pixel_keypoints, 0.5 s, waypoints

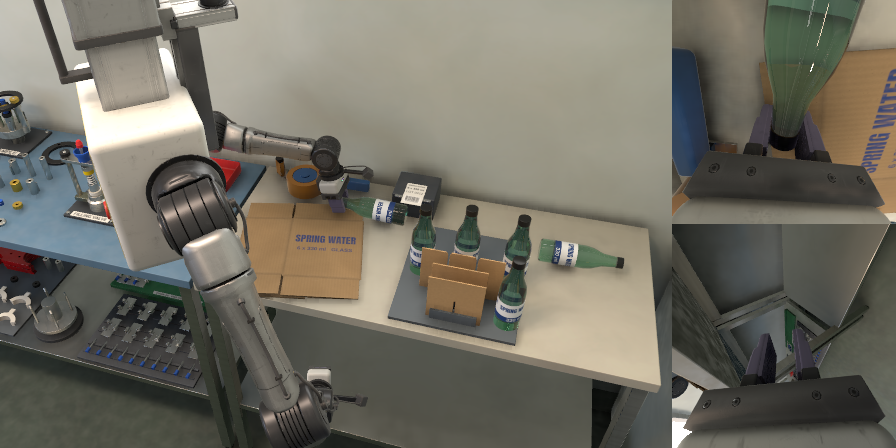R -35 379 1569, 5 -11 99, 0 99 11, 24. L 12 -57 1818, 22 78 59, -31 63 -71, 29. Base. Camera 2039, -3 -75 -66

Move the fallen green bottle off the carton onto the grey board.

R481754500485714500485740500 L491403489499462491503449488 B500500499
